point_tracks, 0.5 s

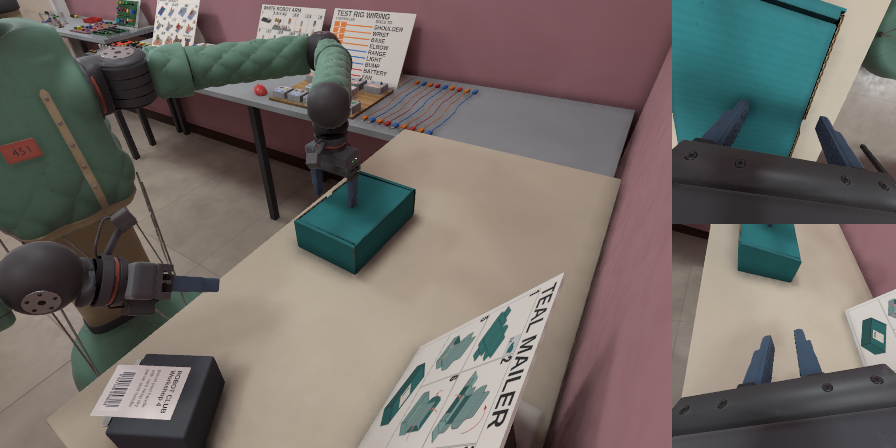R -204 96 614, 72 15 67, 69 -13 -71, 26. L -2 -65 886, 6 79 62, -80 -33 50, 84. Base. Camera 586, -6 -78 -62
0: (120.7, 280.3, 0.533)
1: (198.0, 284.5, 0.631)
2: (211.4, 283.8, 0.598)
10: (330.9, 146.1, 0.812)
11: (316.4, 187.7, 0.912)
12: (353.2, 201.4, 0.860)
base: (0.000, 0.000, 0.000)

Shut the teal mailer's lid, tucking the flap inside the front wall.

0: (6.8, 314.1, 0.514)
1: (110.0, 319.7, 0.596)
2: (113.0, 311.2, 0.553)
10: (331.2, 146.7, 0.812)
11: (316.5, 188.1, 0.912)
12: (353.3, 201.9, 0.861)
